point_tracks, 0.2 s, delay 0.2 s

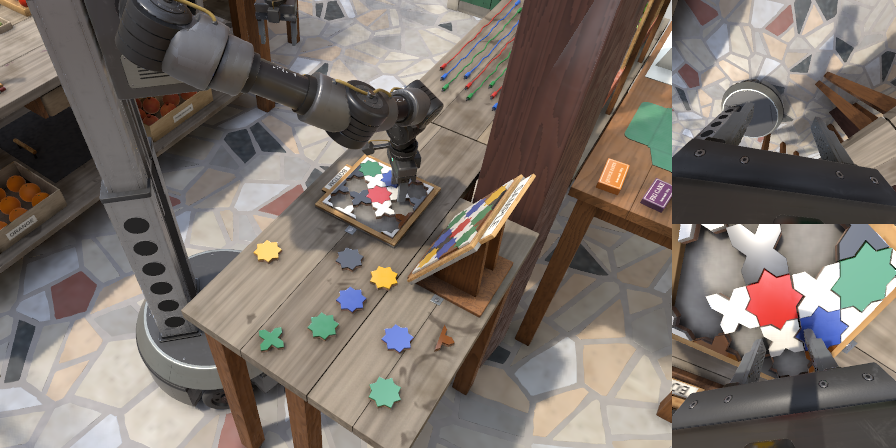R 161 -92 1477, 0 66 75, -17 -74 65, 54. L -167 -538 1672, 0 67 75, 99 9 -7, 80. Base. Camera 1879, 0 -66 -75
0: (401.6, 152.4, 1.387)
1: (401.0, 197.7, 1.453)
2: (393.9, 177.6, 1.501)
10: (274.6, -0.5, 1.582)
11: (294.6, 39.8, 1.668)
12: (261.0, 37.7, 1.675)
base: (0.000, 0.000, 0.000)

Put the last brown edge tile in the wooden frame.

0: (397.1, 148.5, 1.365)
1: (397.3, 194.6, 1.431)
2: (389.8, 174.5, 1.479)
